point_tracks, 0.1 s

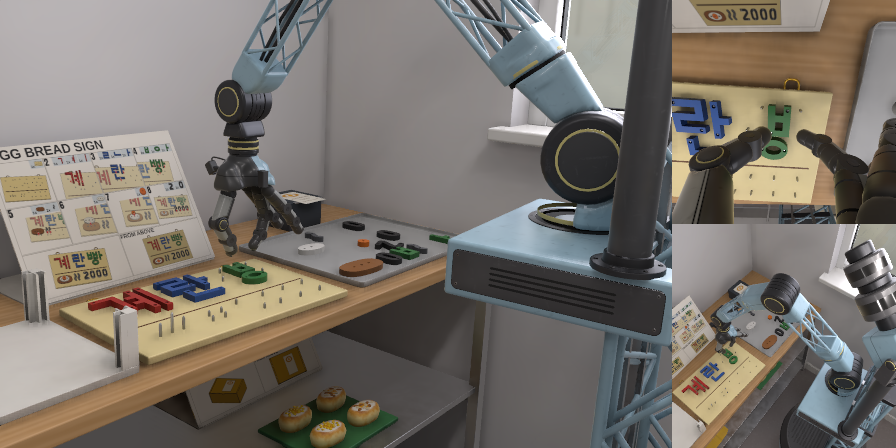R -185 35 1478, -3 97 25, 67 -16 72, 33, tips 0 -29 176, 30 124 158, 0 27 178, -30 124 157. Camera 490, 3 -97 -25
0: (242.1, 181.3, 1.448)
1: (231.5, 243.1, 1.459)
2: (252.0, 238.4, 1.497)
3: (0.000, -0.029, 0.176)
4: (0.030, 0.124, 0.158)
5: (0.000, 0.027, 0.178)
6: (-0.030, 0.124, 0.157)

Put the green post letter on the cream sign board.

0: (264.3, 177.1, 1.476)
1: (256.1, 237.8, 1.487)
2: (270.9, 233.2, 1.525)
3: (0.000, -0.025, 0.175)
4: (0.030, 0.123, 0.159)
5: (0.000, 0.021, 0.177)
6: (-0.030, 0.121, 0.160)
